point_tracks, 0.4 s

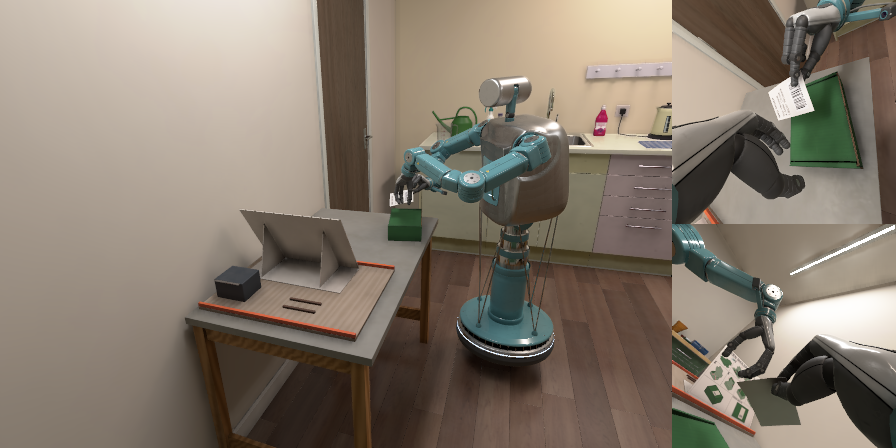R 349 -154 1916, -67 63 -39, -36 -73 -58, 0, tips 15 41 124, 16 52 125, 6 45 63. L 303 -100 1795, 6 98 16, 42 12 -90, 44, tips 15 -17 124, 21 -76 125, 4 -76 125. Base. Camera 771, -6 -93 -37
0: (424.1, 175.3, 1.963)
1: (409.8, 192.0, 1.922)
2: (408.7, 188.7, 1.911)
3: (0.015, 0.041, 0.124)
4: (0.016, 0.052, 0.125)
5: (0.006, 0.045, 0.063)
10: (402.9, 173.0, 1.776)
11: (408.0, 200.9, 1.767)
12: (399.7, 199.8, 1.824)
13: (0.015, -0.017, 0.124)
14: (0.021, -0.076, 0.125)
15: (0.004, -0.076, 0.125)
base: (0.000, 0.000, 0.000)

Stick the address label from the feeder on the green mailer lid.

0: (423.2, 184.6, 1.988)
1: (411.7, 202.4, 1.940)
2: (410.7, 199.3, 1.928)
3: (0.016, 0.048, 0.122)
4: (0.018, 0.046, 0.123)
5: (0.006, 0.045, 0.062)
10: (401.5, 175.9, 1.826)
11: (406.6, 203.1, 1.817)
12: (398.4, 202.0, 1.875)
